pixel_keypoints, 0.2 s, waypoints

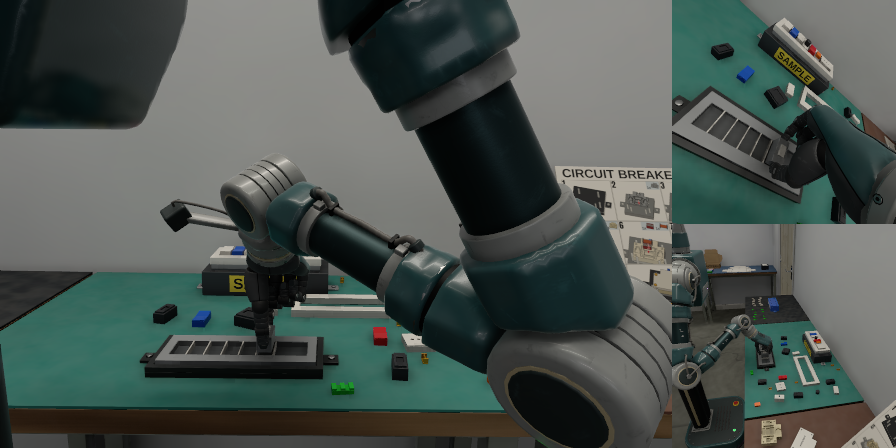R -95 142 630, -3 98 19, -1 -19 98, 21, tips 15 22 124, 15 71 125, 6 45 62, -10 42 56, -22 42 51. Base. Camera 309, 2 -98 -19

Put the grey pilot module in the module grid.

R429531501428666513431654489t501518496i502483496m500500500r500500500l501499500 B500500500
